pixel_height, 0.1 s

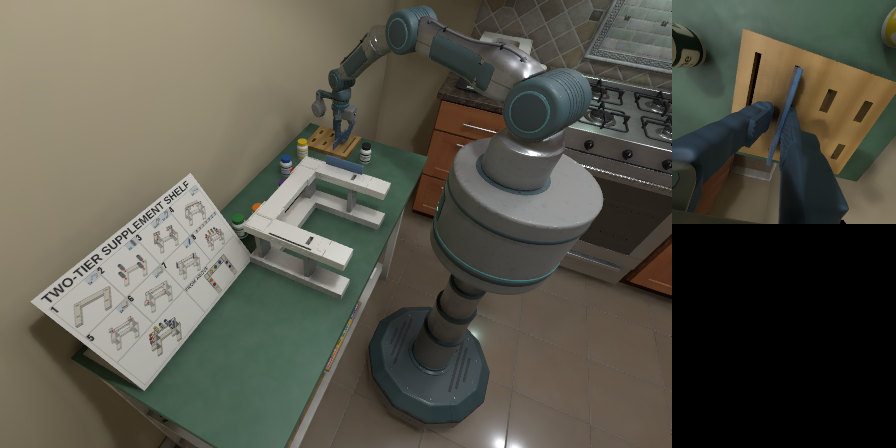R 45 805 1254, 0 100 0, -91 0 41, 15. Base. Camera 844, 3 72 69, 100 -4 0

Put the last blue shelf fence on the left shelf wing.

R338138038500500500500 B500500500
